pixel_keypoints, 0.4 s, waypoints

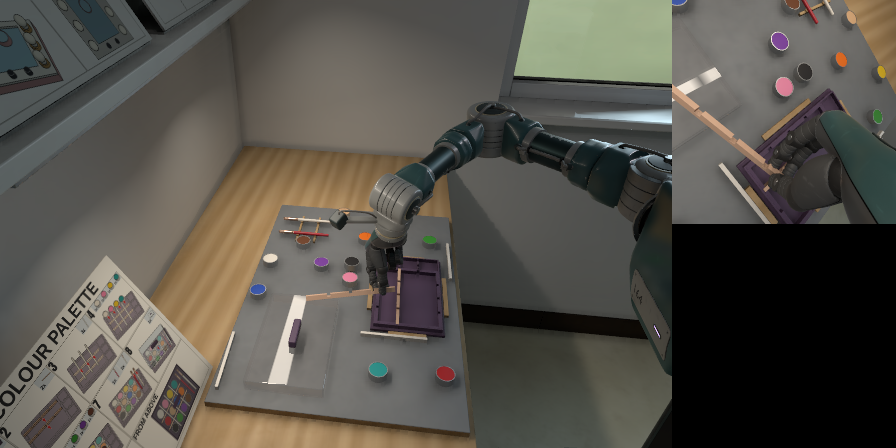R 92 126 1015, 11 97 23, -17 -21 96, 0, tips 16 38 124, 25 53 125, 5 52 123, -10 43 56, -22 42 51. Base. Camera 798, 1 -82 -57

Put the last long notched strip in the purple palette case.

R548501513559582531553576529t503537479i494483492m500485491r500500500l501499501 B500500500
